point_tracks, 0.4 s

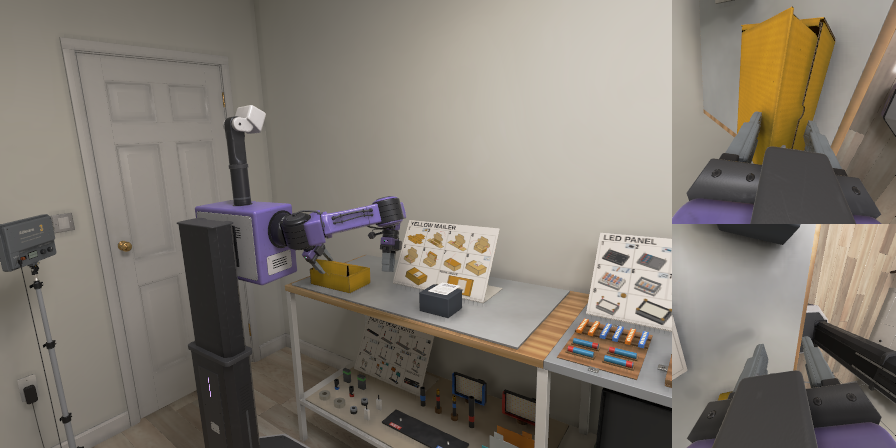R 208 178 1654, -8 99 -8, -43 -11 -89, 51. L -47 182 1849, 53 69 50, -50 72 -48, 62. Base. Camera 655, -6 -98 -20
0: (389.2, 237.7, 1.663)
1: (390.0, 267.8, 1.685)
2: (384.2, 267.6, 1.622)
10: (309.6, 246.0, 1.789)
11: (319.8, 271.0, 1.829)
12: (329.1, 256.8, 1.869)
base: (0.000, 0.000, 0.000)

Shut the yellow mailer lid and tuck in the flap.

0: (396.0, 238.0, 1.667)
1: (394.5, 268.9, 1.672)
2: (386.9, 265.6, 1.616)
10: (313.8, 245.4, 1.805)
11: (317.4, 273.7, 1.817)
12: (329.0, 263.9, 1.870)
